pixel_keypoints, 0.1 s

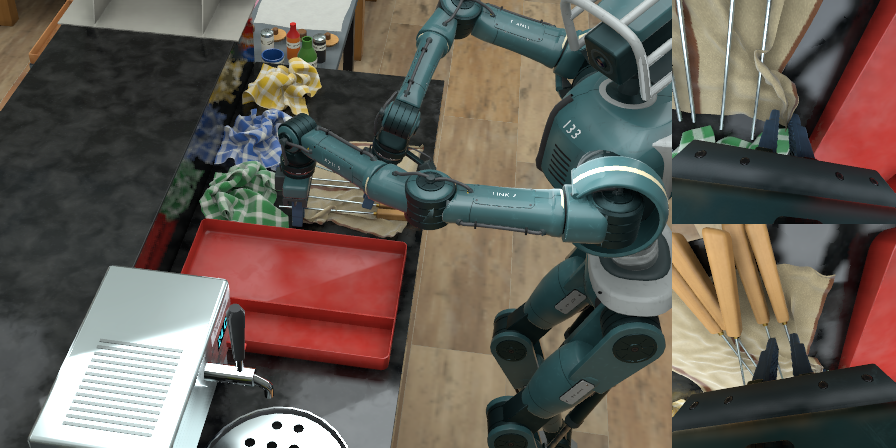R 66 -51 2018, -27 70 66, -11 66 -74, 18. L -75 -15 2008, -2 74 67, -10 66 -74, 15. Base. Camera 1359, 1 -74 -67

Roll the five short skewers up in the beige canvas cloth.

R549395500 L462417500461497498463477501 B500500500
